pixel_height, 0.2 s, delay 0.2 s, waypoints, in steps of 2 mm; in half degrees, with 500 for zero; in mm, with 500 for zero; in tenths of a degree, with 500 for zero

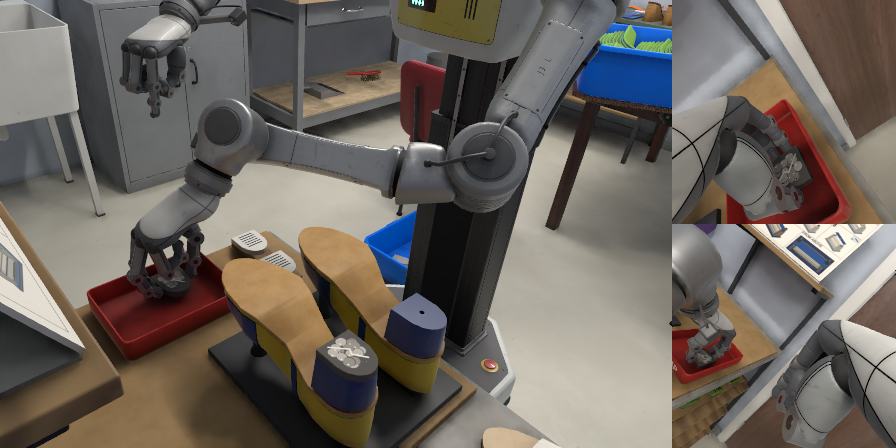R -270 304 785, -12 96 -27, -37 -30 -88, 0, tips 22 47 87, 19 52 135, 7 47 80, -11 43 71. L -213 482 585, 0 100 0, 74 0 67, 40, tips 14 -21 134, 25 -78 136, 5 -77 136, -11 -46 60. Base. Camera 1345, 3 54 84, 100 -5 0

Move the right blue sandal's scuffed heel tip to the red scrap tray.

R154107520t500500500i500500500m500500500r500500500 L170278430500500500504t500502499i500496499m499496500r500501502 B500500500
